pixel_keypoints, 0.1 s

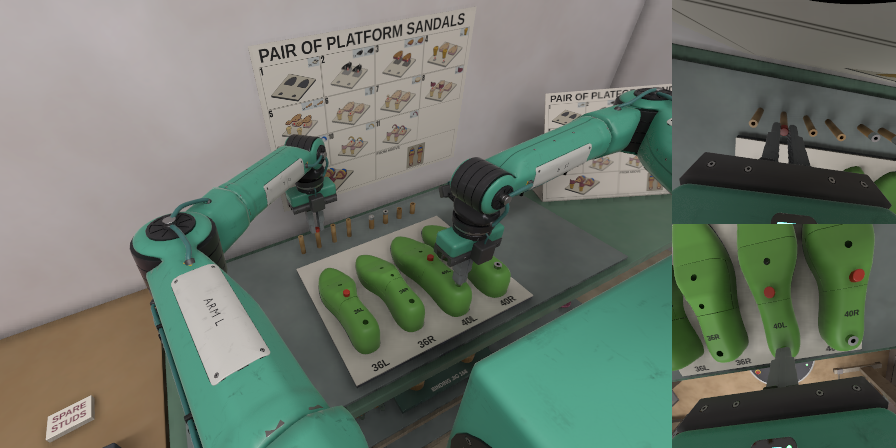R 241 102 652, 7 78 63, 91 -31 28, 0. L -50 6 854, 9 77 63, 90 -32 28, 12. Base. Camera 614, -8 -78 -62

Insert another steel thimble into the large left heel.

R631519521617589518625583518 L473443501483500499476504502 B500500500
